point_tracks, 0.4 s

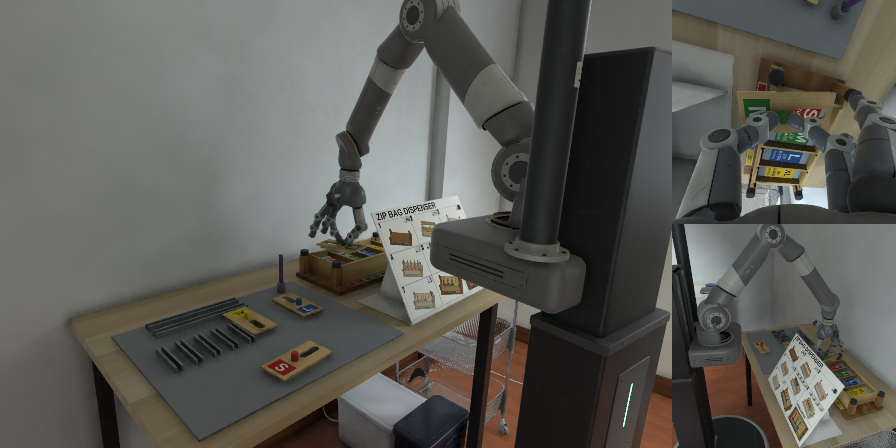R 23 40 1264, -8 96 28, -81 -23 54, 10, tips 0 -19 174, 30 95 176, 0 15 176, -30 95 176. Base. Camera 493, 2 -97 -24
0: (346.3, 197.4, 1.230)
1: (346.7, 237.7, 1.256)
2: (338.5, 235.2, 1.272)
3: (0.000, -0.019, 0.174)
4: (0.030, 0.095, 0.176)
5: (0.000, 0.015, 0.176)
6: (-0.030, 0.095, 0.176)
base: (0.000, 0.000, 0.000)

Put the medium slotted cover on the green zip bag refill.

0: (355.4, 200.6, 1.319)
1: (354.1, 237.6, 1.348)
2: (349.6, 235.8, 1.362)
3: (0.000, -0.008, 0.170)
5: (0.000, -0.002, 0.169)
